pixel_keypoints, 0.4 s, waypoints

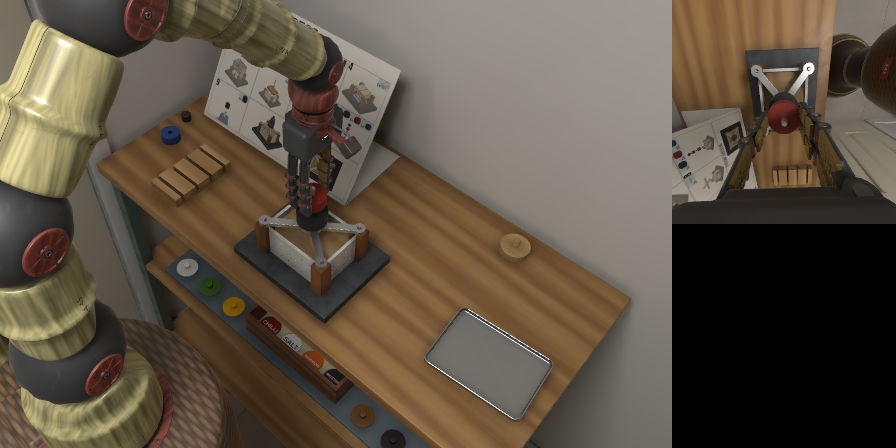R -42 -54 1185, -4 63 78, -66 57 -49, 46. Base. Camera 1081, 3 -62 -78

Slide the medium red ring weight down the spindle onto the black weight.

R475394515486451513463480516 B500500500
